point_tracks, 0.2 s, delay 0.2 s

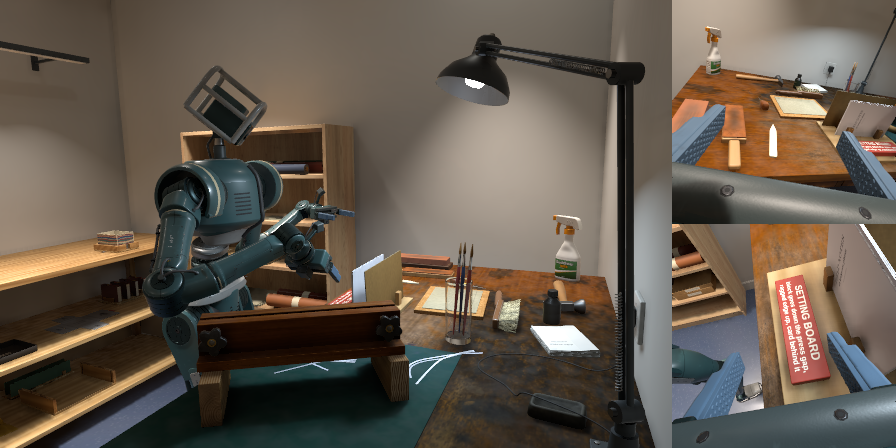R -38 144 1273, 36 52 78, 90 4 -44, 82. L 23 -32 1806, 75 15 -64, -66 12 -74, 110. Base. Camera 454, -3 -99 -15
0: (303.4, 254.8, 1.180)
1: (305.1, 273.4, 1.295)
2: (337.7, 276.8, 1.250)
10: (318.6, 210.9, 1.883)
11: (329.9, 216.6, 1.758)
12: (351.3, 213.1, 1.855)
base: (0.000, 0.000, 0.000)

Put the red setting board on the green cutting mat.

0: (313.3, 264.6, 1.210)
1: (314.2, 281.9, 1.326)
2: (346.3, 285.6, 1.281)
